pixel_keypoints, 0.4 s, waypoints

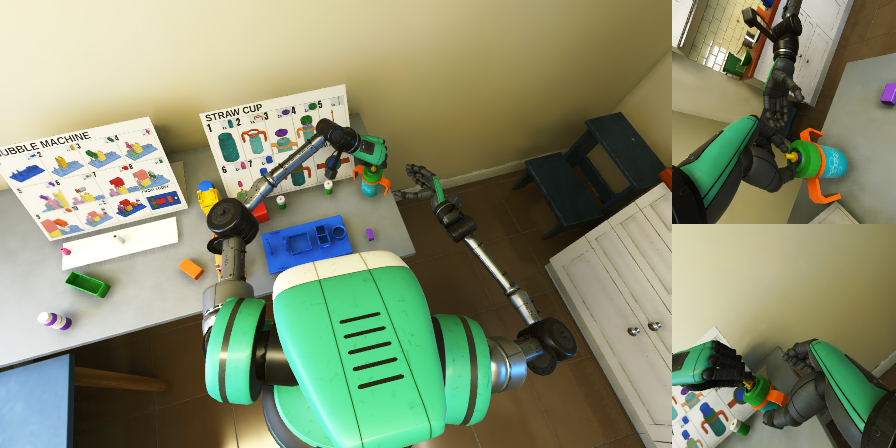R 203 -128 1094, -89 -25 39, 41 -81 41, 81, tips 15 -1 124, 21 95 125, 4 95 125, -13 95 122, -27 93 108. L 112 -175 1103, 15 13 98, -97 -18 17, 9, tips 15 -30 124, 15 -65 125, 7 -43 69, -10 -41 60, -22 -39 56. Base. Camera 1849, 0 -44 -90

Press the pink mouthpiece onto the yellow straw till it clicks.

R607447500560456498573413502t500500500i500500500m500500500r500500500l499503499 L532385479528404482540407481t500504500i500496500m499500502r500500503l501500503 B500500500
